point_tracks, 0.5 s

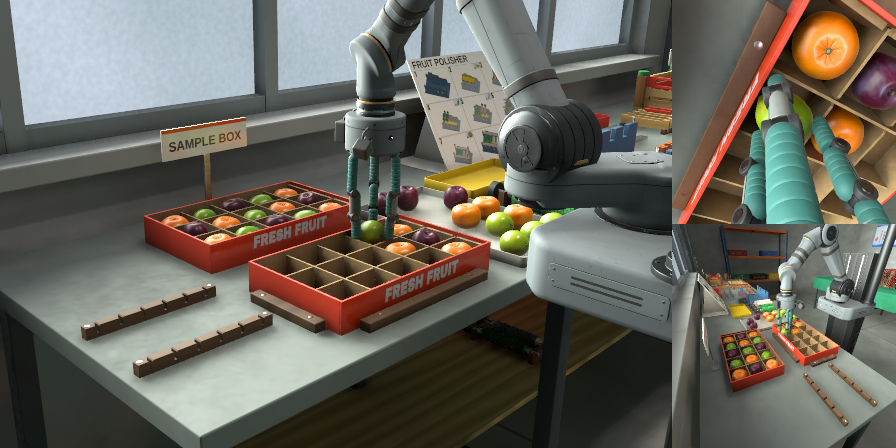R 63 7 1330, -1 95 32, 89 -14 43, 48. Base. Camera 497, 1 -95 -33
0: (373.6, 159.2, 1.291)
1: (354.3, 229.6, 1.315)
2: (388.9, 224.1, 1.344)
base: (0.000, 0.000, 0.000)

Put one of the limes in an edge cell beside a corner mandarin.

0: (373.6, 159.2, 1.291)
1: (350.4, 230.2, 1.312)
2: (392.6, 223.5, 1.348)
